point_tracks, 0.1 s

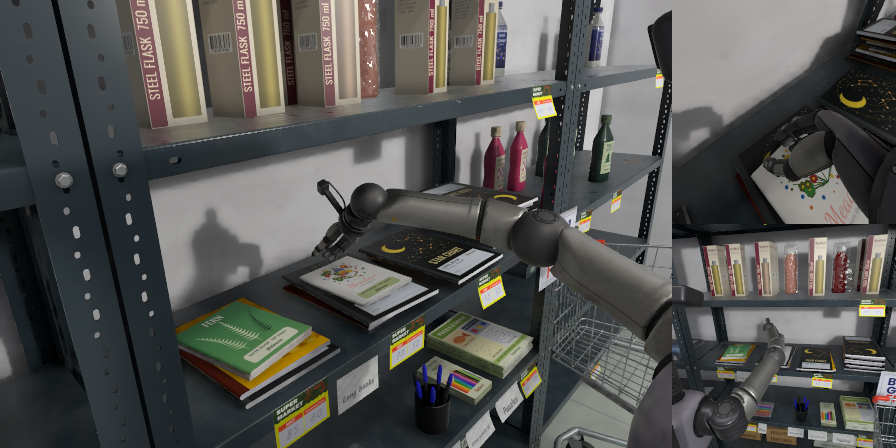R -34 57 1005, -70 63 32, 38 -4 92, 27, tips 12 19 104, 18 59 105, 3 59 105, -10 60 102. Base. Camera 459, -5 -95 -32
0: (359.7, 213.9, 0.967)
1: (314.7, 250.9, 0.984)
2: (323.7, 248.8, 1.027)
3: (0.012, 0.019, 0.104)
4: (0.018, 0.059, 0.105)
5: (0.003, 0.059, 0.105)
6: (-0.010, 0.060, 0.102)
base: (0.000, 0.000, 0.000)

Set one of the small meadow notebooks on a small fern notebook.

0: (347.8, 209.9, 0.994)
1: (308.7, 251.8, 1.002)
2: (312.8, 245.8, 1.048)
3: (0.012, 0.019, 0.105)
5: (0.003, 0.060, 0.105)
